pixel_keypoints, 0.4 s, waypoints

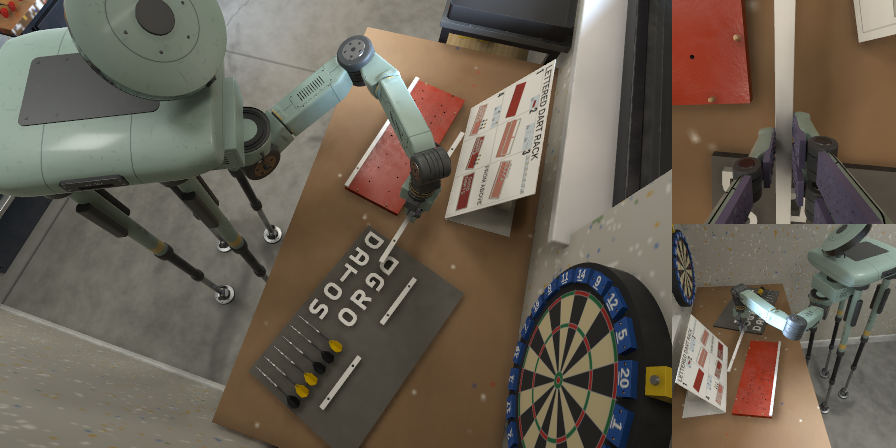R 209 -34 1074, 2 37 93, 84 50 -22, 12. Base. Camera 1096, -3 -37 -93

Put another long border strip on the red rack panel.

R593379577582410568589416570
